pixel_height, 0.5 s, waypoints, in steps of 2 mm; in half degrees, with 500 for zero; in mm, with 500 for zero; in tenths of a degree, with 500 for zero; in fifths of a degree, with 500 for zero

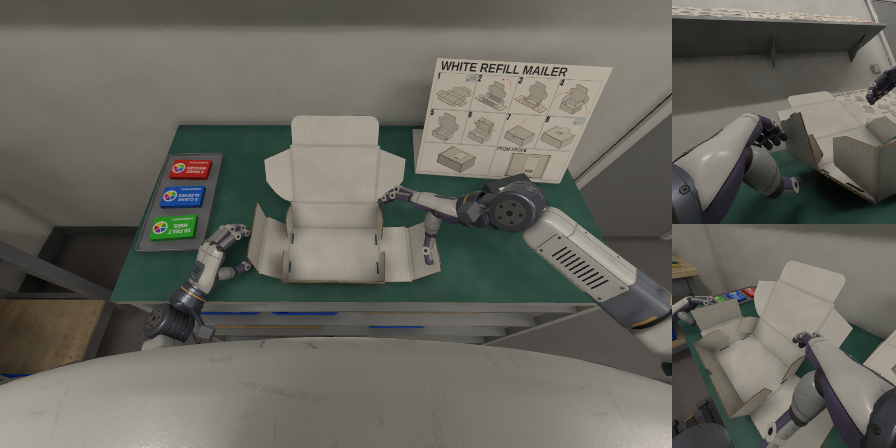R 139 551 297, -47 85 -26, -49 0 87, 96, tips 15 -36 106, 21 130 107, 4 130 108, -12 130 104, -31 125 83. L -204 618 296, 62 47 62, -1 80 -60, 58, tips 15 -10 124, 21 -83 125, 4 -83 125, -13 -83 122, -28 -86 109. Base. Head 0 60. Camera 1485, 0 87 50, 100 0 0

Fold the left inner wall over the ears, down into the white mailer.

R388231460489540518500t500499500i500500500m500500500r500500500l501500501 L248246434500500500499t500501500i500500500m500500500r500500500l500501500 B500500500
